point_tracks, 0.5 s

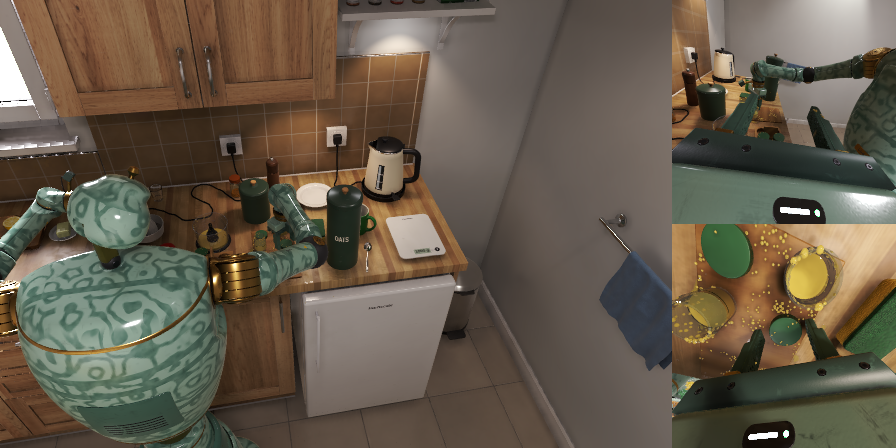R -180 62 1701, -3 74 67, 70 -46 54, 58. L -634 -66 1423, 100 -1 3, 3 66 -75, 70. Base. Camera 1215, 2 -74 -67
0: (282.7, 214.9, 1.621)
1: (275.8, 245.9, 1.680)
2: (292.5, 235.3, 1.722)
10: (79.6, 201.3, 1.420)
11: (116.0, 210.7, 1.390)
12: (125.3, 191.5, 1.457)
base: (0.000, 0.000, 0.000)

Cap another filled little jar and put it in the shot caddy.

0: (282.6, 216.9, 1.626)
1: (275.7, 247.7, 1.686)
2: (292.4, 237.0, 1.728)
10: (79.5, 201.3, 1.420)
11: (115.8, 210.7, 1.389)
12: (125.1, 191.5, 1.457)
